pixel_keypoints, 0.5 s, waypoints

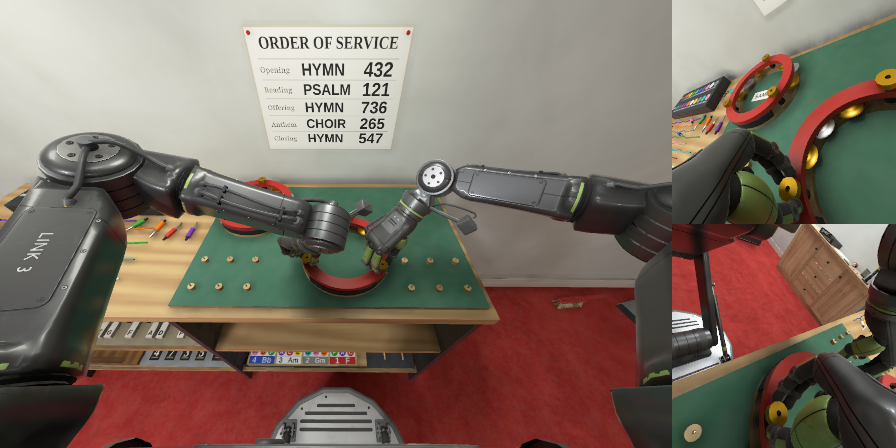R 110 93 532, 0 69 72, -88 34 -33, 21, tips 14 28 125, 24 64 126, 7 64 125, -10 40 66, -22 39 59. L -69 79 546, 0 70 71, 63 55 -54, 21, tips 15 -28 125, 24 -64 126, 6 -65 125, -10 -40 66, -21 -39 59. Base. Head 0 46. Camera 519, 0 -70 -72

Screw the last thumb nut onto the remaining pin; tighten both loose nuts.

R554507499550559483540556516t503512496i499494498m500497498r500500494l502500496 L466495502470553506471541497t500491497i499503498m500503498r500500494l501499495 B500500500
